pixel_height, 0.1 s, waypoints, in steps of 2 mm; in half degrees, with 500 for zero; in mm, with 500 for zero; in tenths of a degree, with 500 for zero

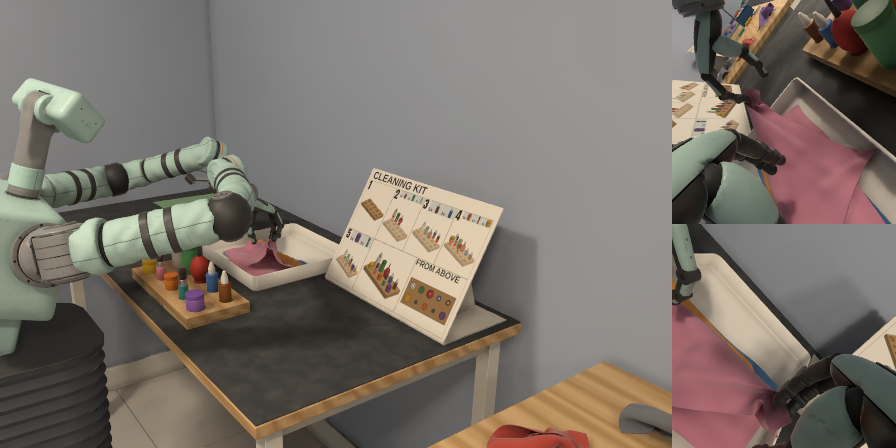R -175 545 1526, -1 100 0, 82 1 57, 36, tips 13 15 104, 18 63 105, 3 64 106. L -267 565 1693, 8 99 7, -64 0 77, 81, tips 12 9 104, 18 -86 105, 4 -87 105. Base. Camera 1461, 0 32 95, 100 0 0

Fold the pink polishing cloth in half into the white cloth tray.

R263237458t500499500i500501500m500500500 L234225446499500500475t500483501i500511500m500517500 B500499500
